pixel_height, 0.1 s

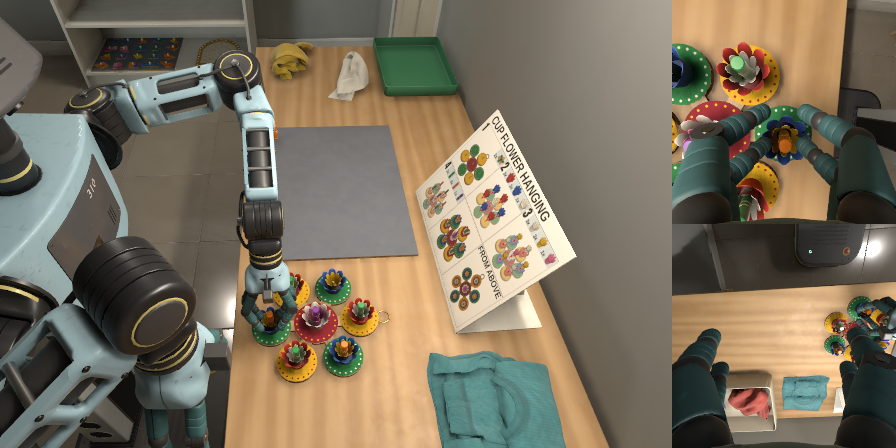R -143 519 181, 0 100 0, -2 0 100, 112, tips 19 -66 131, 19 66 131, -19 66 131, -19 -66 131. L -107 809 437, 2 93 -38, -99 -4 -13, 24, tips 19 20 131, 19 -20 131, -19 -20 131, -19 20 131. Base. Camera 881, 2 76 65, 100 -3 0

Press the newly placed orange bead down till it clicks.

R195397362500500500500i500500500m500500500r500500500 L268314088500500499501t500501500i500499500m500500500r500500500 B500500500
